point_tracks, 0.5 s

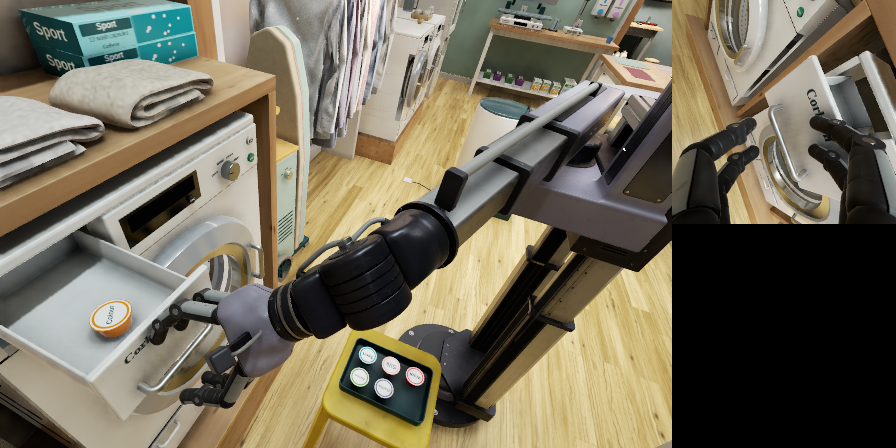R -179 160 404, -84 43 33, -45 -89 0, 58, tips 18 -38 147, 18 37 146, -18 36 146, -18 -38 146. Camera 1529, 11 -76 -65
0: (262.9, 323.1, 0.364)
1: (200.6, 385.0, 0.404)
2: (171.1, 326.7, 0.404)
3: (0.018, -0.038, 0.147)
4: (0.018, 0.037, 0.146)
5: (-0.018, 0.036, 0.146)
6: (-0.018, -0.038, 0.146)

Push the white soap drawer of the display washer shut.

0: (186.2, 288.4, 0.387)
1: (134.9, 351.3, 0.427)
2: (105.9, 294.2, 0.427)
4: (0.018, 0.039, 0.147)
5: (-0.018, 0.039, 0.146)
